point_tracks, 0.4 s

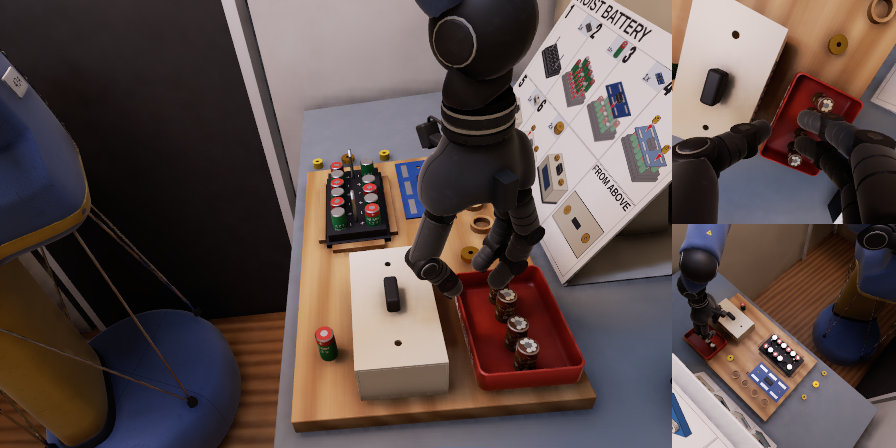R 148 54 506, 16 76 63, 91 -35 19, 26, tips 0 -25 177, 15 23 178, -15 23 178. Base. Camera 515, -15 -76 -64
0: (474.0, 182.9, 0.430)
1: (452.3, 279.8, 0.502)
2: (488.3, 264.1, 0.511)
3: (0.000, -0.025, 0.177)
4: (0.015, 0.023, 0.178)
5: (-0.015, 0.023, 0.178)
base: (0.000, 0.000, 0.000)

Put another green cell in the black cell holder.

0: (374.5, 189.1, 0.420)
1: (377.4, 294.7, 0.481)
2: (391.6, 264.4, 0.512)
4: (0.015, 0.024, 0.178)
